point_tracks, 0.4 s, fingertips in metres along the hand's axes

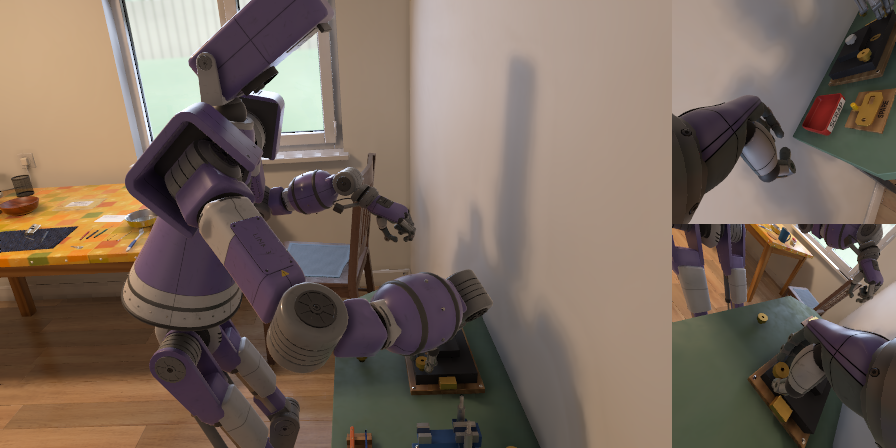R 171 267 958, 6 93 37, -36 -33 87, 28, tips 15 25 124, 24 69 125, 7 69 125, -10 41 58. L 180 49 1320, 39 83 39, -76 5 65, 9, tips 17 -30 106, 18 -64 107, 6 -44 74, -10 -40 66. Base. Camera 686, -6 -92 -38
0: (422.4, 306.3, 0.913)
1: (428.2, 366.1, 0.937)
2: (415.5, 351.9, 0.979)
3 thumb: (0.015, 0.025, 0.124)
4 index: (0.024, 0.069, 0.125)
5 middle: (0.007, 0.069, 0.125)
6 ring: (-0.010, 0.041, 0.058)
10: (385.8, 203.6, 1.273)
11: (397.0, 241.2, 1.329)
12: (406.1, 241.0, 1.310)
13 thumb: (0.017, -0.030, 0.106)
14 index: (0.018, -0.064, 0.107)
15 middle: (0.006, -0.044, 0.074)
16 ring: (-0.010, -0.040, 0.066)
base: (0.000, 0.000, 0.000)

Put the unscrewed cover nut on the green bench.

0: (421.4, 306.6, 0.912)
1: (416.4, 366.6, 0.938)
2: (425.3, 351.6, 0.978)
6 ring: (-0.010, 0.040, 0.065)
10: (385.8, 203.6, 1.273)
11: (396.9, 241.2, 1.329)
12: (406.1, 240.9, 1.310)
13 thumb: (0.018, -0.029, 0.106)
14 index: (0.018, -0.064, 0.108)
